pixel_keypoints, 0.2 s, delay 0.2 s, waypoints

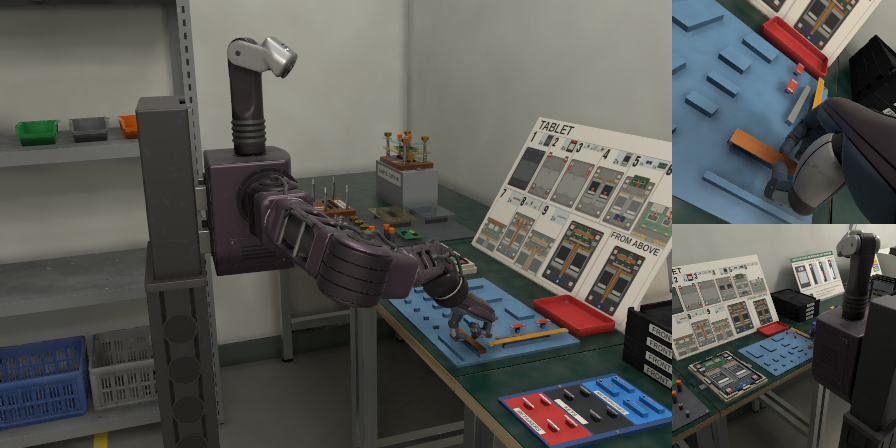R 246 214 1208, 0 93 38, 97 -9 23, 4, tips 14 26 90, 15 49 92, 5 37 62, -8 34 55, -18 33 49. Base. Camera 565, -2 -96 -28

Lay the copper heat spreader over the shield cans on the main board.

R636565504627654505636652504t500502500i501498498m500500498r500501497l501500498 B501500500
